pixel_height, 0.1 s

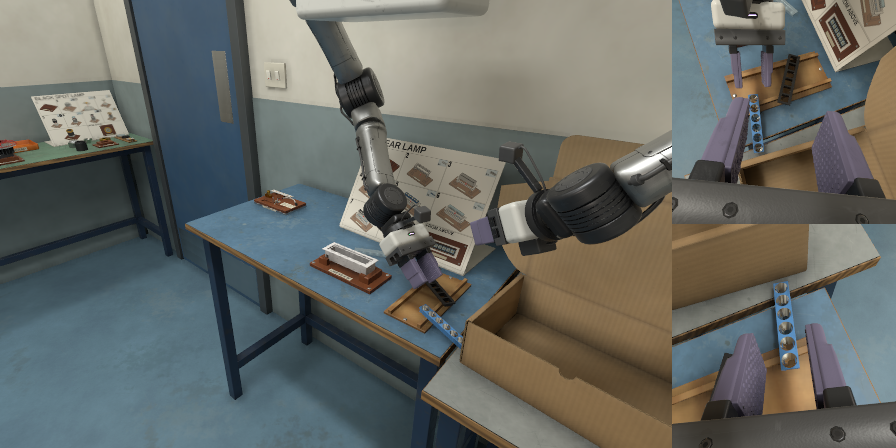R 176 424 653, 42 62 -66, -82 -5 -57, 33. L 254 274 559, -28 57 77, 94 0 34, 50. Base. Camera 526, 0 42 91, 100 1 0

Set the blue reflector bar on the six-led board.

R426279095500500500500 L494228253
